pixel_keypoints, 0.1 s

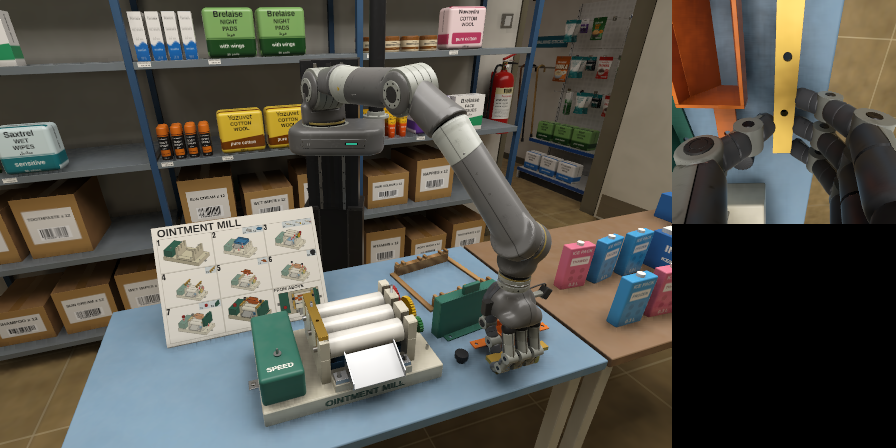R 365 286 810, 5 92 38, 28 35 -89, 14, tips 0 -20 175, 30 17 178, 0 17 178, -30 17 178. Base. Camera 664, -3 -90 -43

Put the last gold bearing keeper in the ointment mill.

R672614490662679483668688498t500529485i500484493m500484494r500482493 B500500500
